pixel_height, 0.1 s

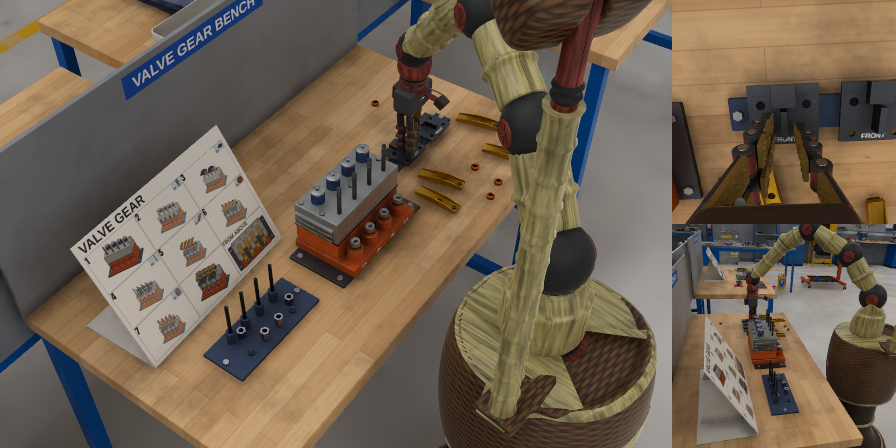R 149 1402 1611, 0 100 1, 60 0 80, 23. Base. Camera 1451, -2 72 69, 100 2 0

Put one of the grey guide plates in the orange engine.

R409144042500500500497 B500500500
